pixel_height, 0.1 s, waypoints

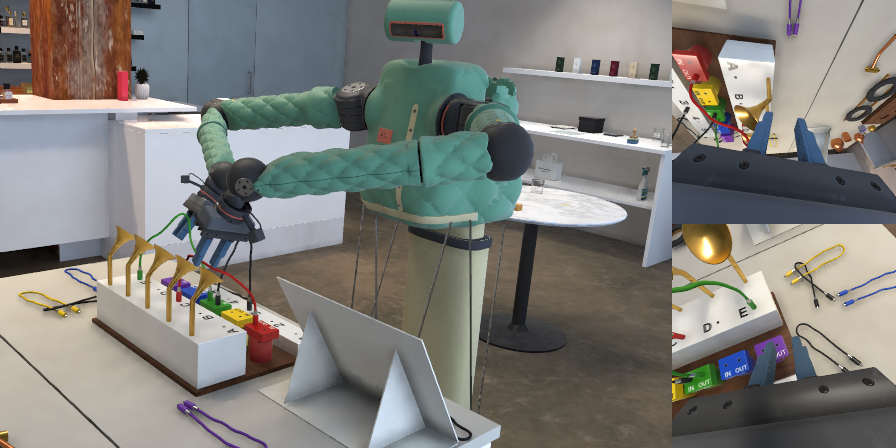R -409 563 1998, -54 76 -35, -53 1 85, 23. L -243 465 1462, -42 89 19, -75 -22 -62, 32. Base. Camera 780, 2 25 97, 100 -6 0

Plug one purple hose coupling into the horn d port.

R178233217499501500500 L198275290512490493500 B500500500
